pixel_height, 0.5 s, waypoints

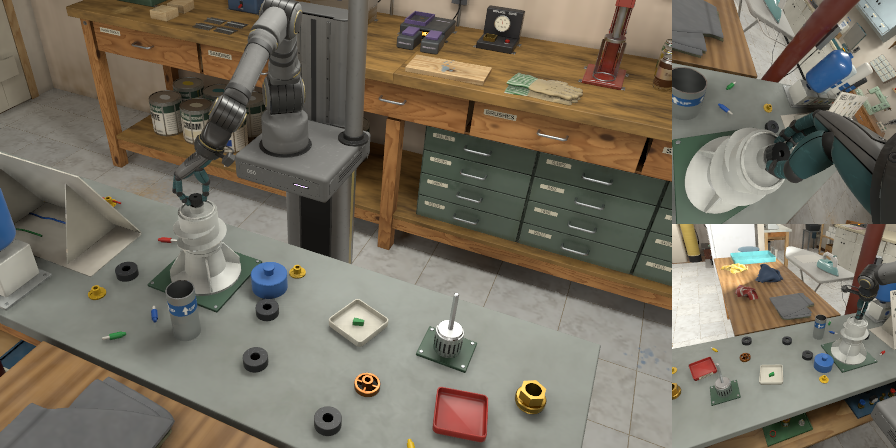R -301 787 1151, 9 100 2, -99 10 -14, 21, tips 13 23 104, 20 56 105, 5 57 105. Base. Camera 1014, 1 60 80, 100 -2 0

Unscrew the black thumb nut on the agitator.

R195197227499373500486t501519494i499491498m501492497
